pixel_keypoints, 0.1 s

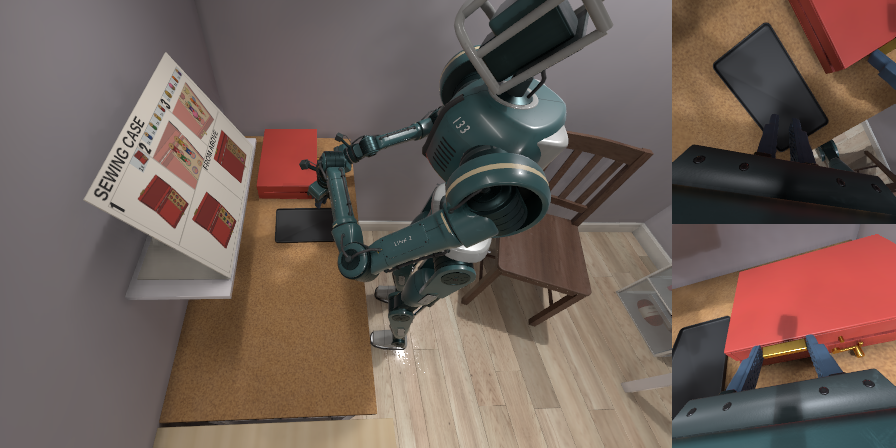R -59 -212 1209, -85 32 41, -4 -82 58, 60. L -51 -73 1045, -20 47 86, 68 -56 47, 16. Base. Camera 949, 7 -58 -81

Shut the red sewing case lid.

R511400503484429506484411501 L490435500 B500500500
